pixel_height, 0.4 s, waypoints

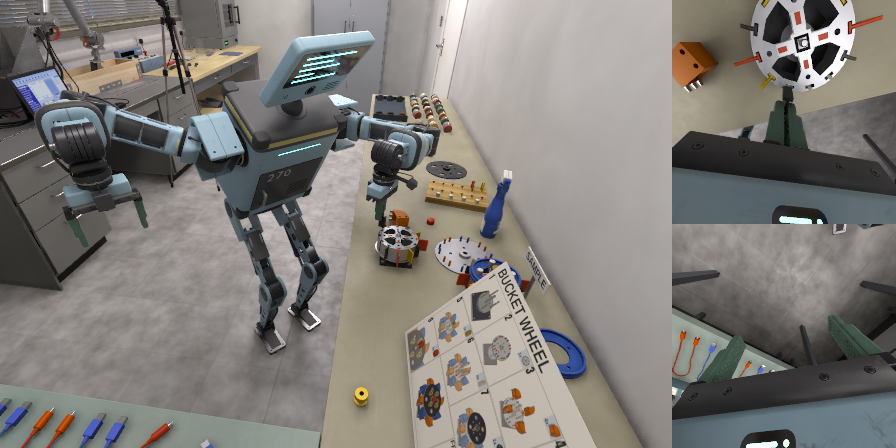R -483 469 629, 0 100 0, 77 0 64, 110. L 157 586 905, 0 100 0, -59 0 -81, 3. Base. Camera 708, 2 57 82, 100 -3 0

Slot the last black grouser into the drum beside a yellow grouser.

R114230240 L378216119499501500497 B500500500
